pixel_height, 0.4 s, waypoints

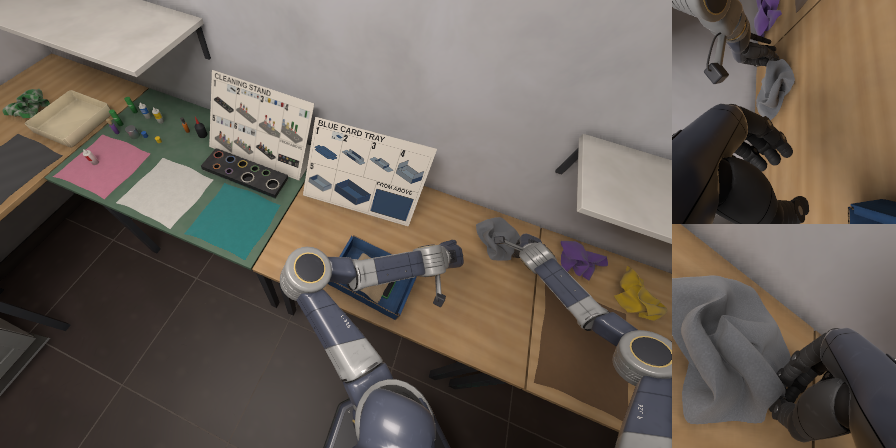R 673 959 457, 15 99 1, 54 -9 84, 0, tips 16 43 122, 21 57 125, 4 56 125, -12 52 122, -27 54 110. L 352 859 382, -7 91 41, -99 0 -15, 40, tips 15 -19 125, 21 -74 125, 4 -75 125, -12 -76 122, -27 -77 109. Base. Camera 1004, 4 86 50, 100 -5 0

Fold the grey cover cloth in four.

R515253044t500504499i499497499m500498499r500500500l500500500 L437259144500500500499t500500500i500499500m500499500r500500500l500499500 B500500500
